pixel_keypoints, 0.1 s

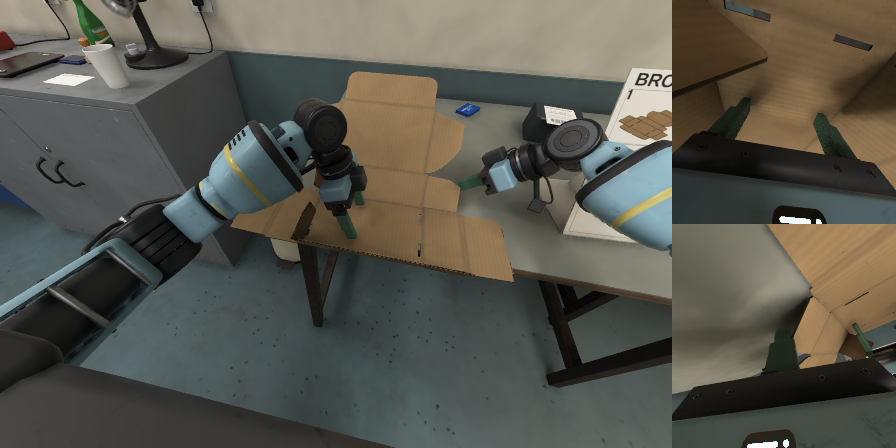R 276 -86 575, -58 20 79, -65 47 -60, 0. L 41 -17 535, 32 67 67, 23 -74 63, 89. Base. Head 11 49. Camera 1212, 0 -65 -76

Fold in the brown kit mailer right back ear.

R674414484616441495610451465 L501424512523464512514521505 B500500500
